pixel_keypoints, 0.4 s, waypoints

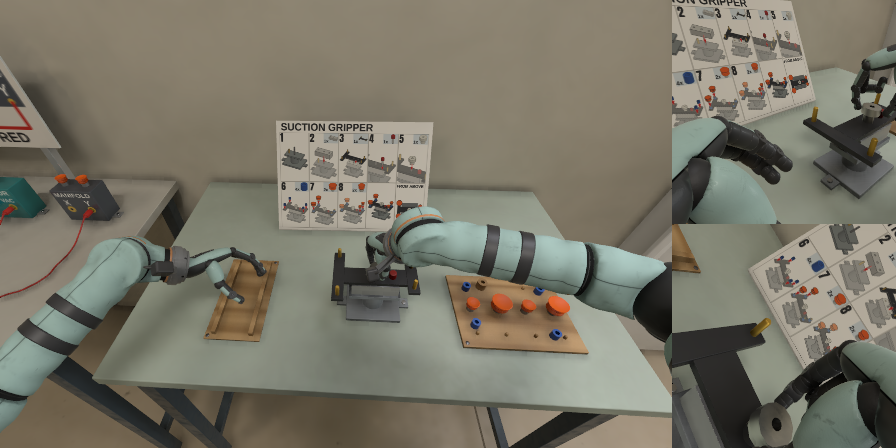R 84 90 638, 2 73 68, -34 -63 69, 20, tips 12 17 104, 13 61 105, 5 37 56. L -162 112 581, 70 67 22, -39 63 -68, 55, tips 12 -6 105, 18 -73 106, 3 -73 106. Base. Camera 628, 0 -73 -68

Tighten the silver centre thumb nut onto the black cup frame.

R545500502551568514529559490t500498500i500501500m500500506 L362524501t500500500i500500500m500500500 B500500500
